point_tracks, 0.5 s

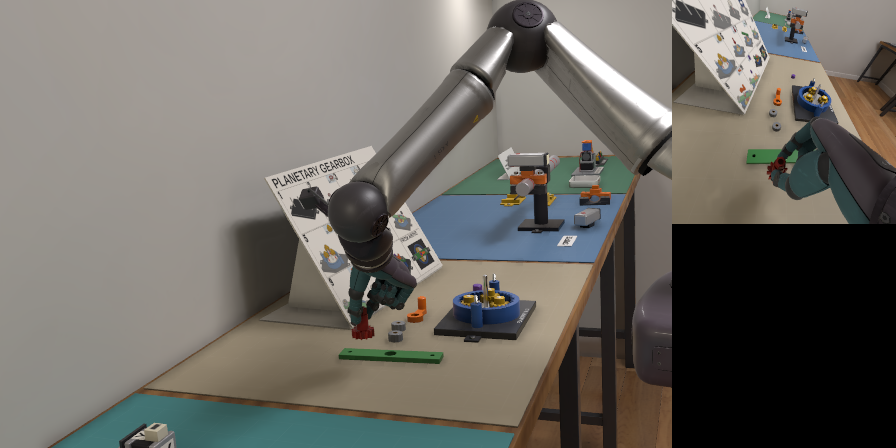R 41 133 1247, -25 86 45, 66 -19 73, 6, tips 15 31 124, 16 59 125, 7 45 63, -10 42 56, -22 42 51. Camera 467, -8 -98 -20
0: (385.2, 244.2, 1.193)
1: (357.3, 315.1, 1.238)
2: (368.5, 310.3, 1.256)
3: (0.015, 0.031, 0.124)
4: (0.016, 0.059, 0.125)
5: (0.007, 0.045, 0.063)
6: (-0.010, 0.042, 0.056)
7: (-0.022, 0.042, 0.051)

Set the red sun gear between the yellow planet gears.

0: (448.8, 198.5, 1.268)
1: (422.5, 265.6, 1.319)
2: (430.8, 262.9, 1.332)
3: (0.015, 0.041, 0.122)
4: (0.018, 0.048, 0.122)
6: (-0.010, 0.043, 0.056)
7: (-0.021, 0.041, 0.051)
